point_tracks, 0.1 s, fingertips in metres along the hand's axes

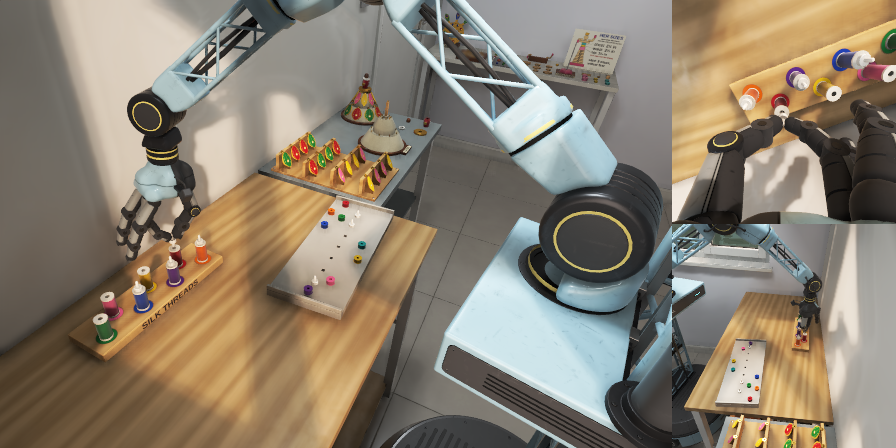R -366 17 961, -12 84 54, -76 27 -59, 0, tips 0 -14 175, 30 95 176, 0 10 177, -30 94 176. Camera 713, 6 -81 -58
0: (164.8, 182.9, 0.897)
1: (174.4, 229.4, 0.967)
2: (165.4, 232.0, 0.955)
3 thumb: (0.000, -0.014, 0.175)
4 index: (0.030, 0.095, 0.176)
5 middle: (0.000, 0.010, 0.177)
6 ring: (-0.030, 0.094, 0.176)

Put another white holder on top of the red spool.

0: (165.5, 184.8, 0.899)
1: (174.5, 231.1, 0.970)
2: (165.7, 233.6, 0.958)
3 thumb: (0.000, -0.005, 0.172)
4 index: (0.030, 0.095, 0.177)
5 middle: (0.000, -0.003, 0.171)
